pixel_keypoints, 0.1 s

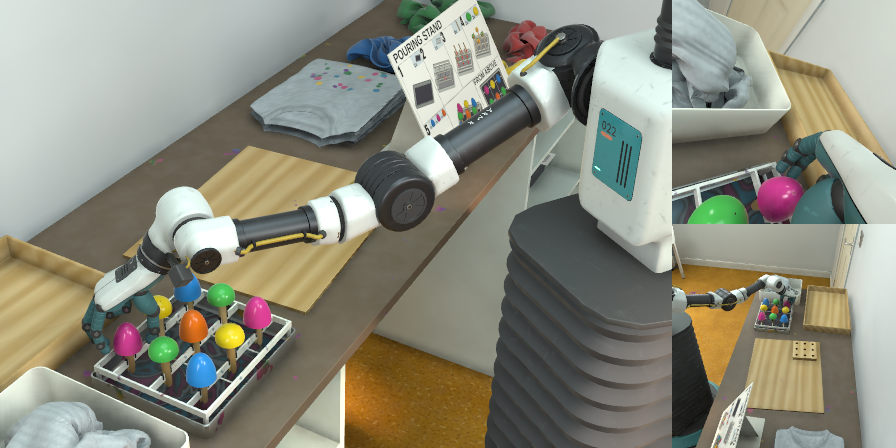R -315 174 1430, -1 83 55, -97 12 -20, 52, tips 15 13 124, 23 80 126, 6 80 125, -10 41 60, -22 40 54. Base. Camera 1025, 0 -83 -56

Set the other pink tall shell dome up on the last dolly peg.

R283576500317665500266676500t500500500i500501500m500501500r500500502l500500503 B500500500
